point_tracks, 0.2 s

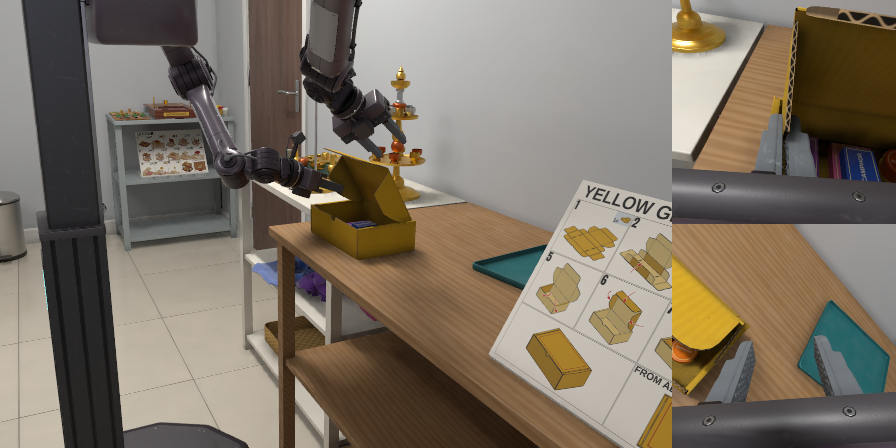R 109 -164 1263, 62 49 61, 78 -43 -45, 50. L 3 -89 1517, 79 21 57, 53 22 -82, 2. Base. Camera 456, 2 -96 -28
0: (352.8, 108.5, 1.189)
1: (374.0, 151.7, 1.279)
2: (401.9, 135.2, 1.247)
10: (296.3, 174.5, 1.448)
11: (338.7, 187.7, 1.508)
12: (333.9, 186.2, 1.526)
base: (0.000, 0.000, 0.000)

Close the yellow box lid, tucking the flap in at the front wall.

0: (350.6, 100.3, 1.207)
1: (369.8, 147.3, 1.291)
2: (397.3, 128.6, 1.268)
10: (296.3, 174.7, 1.448)
11: (338.5, 187.7, 1.509)
12: (334.2, 186.3, 1.525)
